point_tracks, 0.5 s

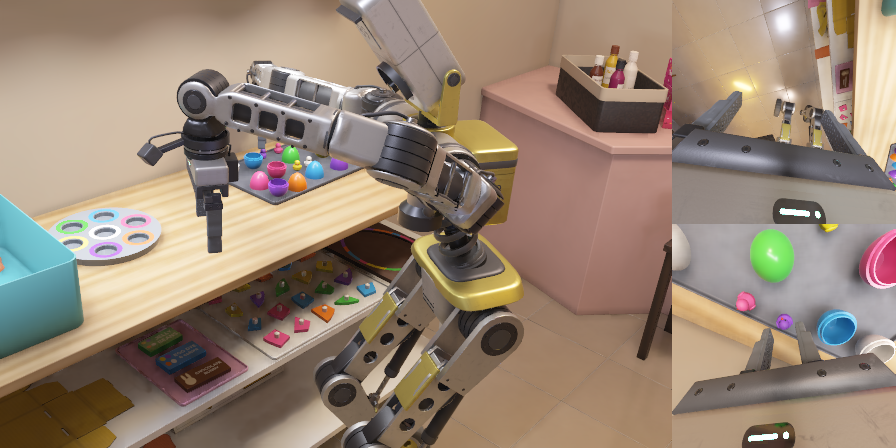R -214 -238 2220, -5 89 46, -1 46 -89, 32. L -195 3 1170, -5 88 46, -29 -46 84, 110. Base. Camera 882, 5 -88 -46
0: (261.5, 101.4, 2.164)
1: (262.0, 137.8, 2.243)
2: (260.4, 144.3, 2.197)
10: (205.1, 152.2, 1.115)
11: (201.4, 206.3, 1.225)
12: (214.2, 245.3, 1.116)
base: (0.000, 0.000, 0.000)

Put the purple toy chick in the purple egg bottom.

0: (261.5, 107.1, 2.173)
1: (262.0, 143.1, 2.251)
2: (260.4, 149.8, 2.205)
10: (205.1, 152.2, 1.115)
11: (201.3, 206.3, 1.225)
12: (214.2, 245.4, 1.116)
